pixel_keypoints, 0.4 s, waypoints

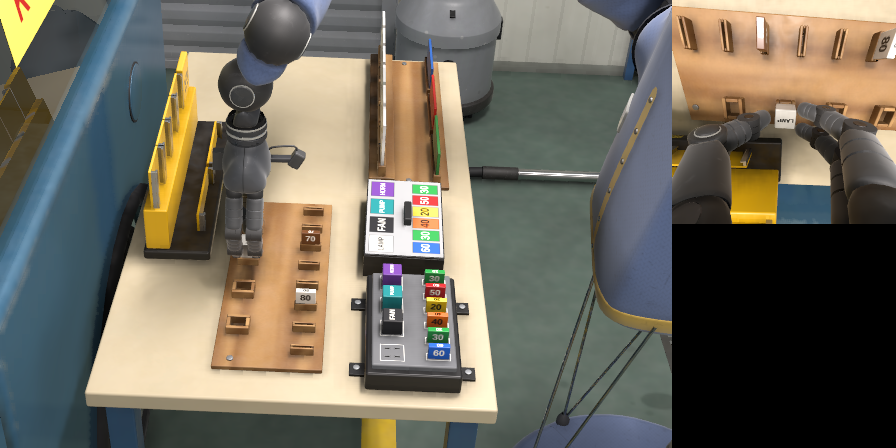R -135 17 1685, -3 81 59, -3 59 -81, 34, tips 0 -29 176, 15 27 178, -15 27 178. Camera 1067, 3 -81 -59

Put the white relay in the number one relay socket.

R412419499414502498411530501t500505500i500496500m500494499
